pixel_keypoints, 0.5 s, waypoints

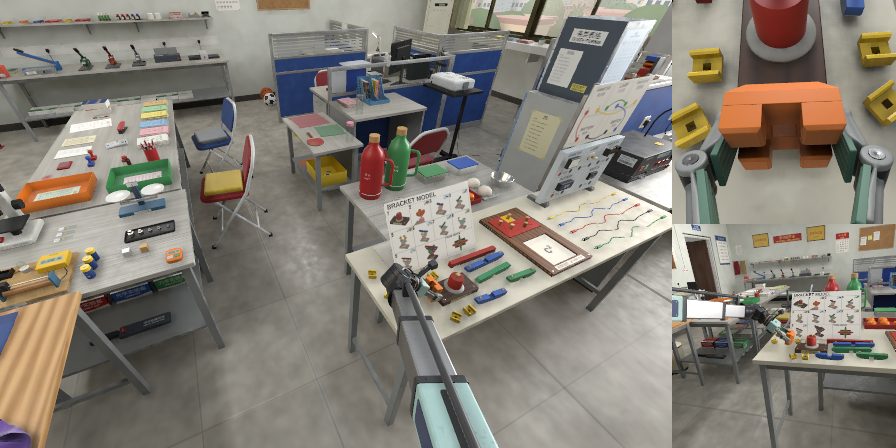R 341 234 1070, 69 30 66, 42 57 -71, 63. Base. Camera 925, 0 -78 -63

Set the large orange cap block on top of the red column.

R609549494601569495614590502 B500500500
